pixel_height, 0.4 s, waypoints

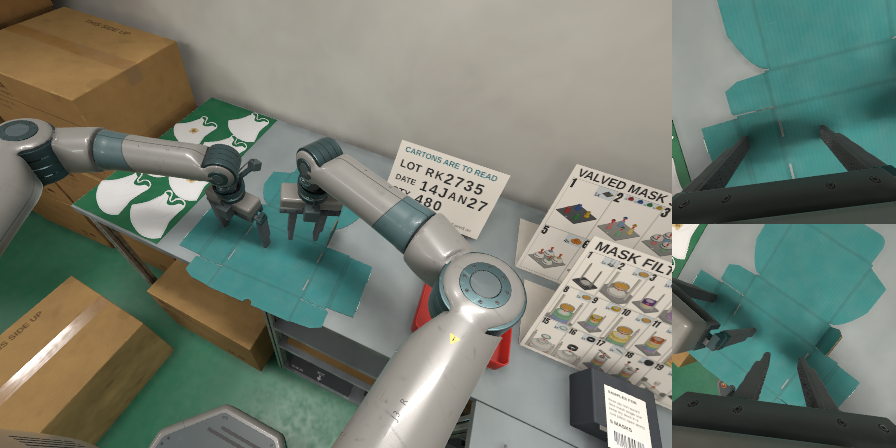R -36 651 451, -14 99 6, 99 13 8, 50. L -201 735 509, 2 100 5, 89 0 -46, 128. Base. Camera 750, 6 80 60, 100 -7 0

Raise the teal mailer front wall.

R294254100503458490508 L244233007500501500500 B500500500
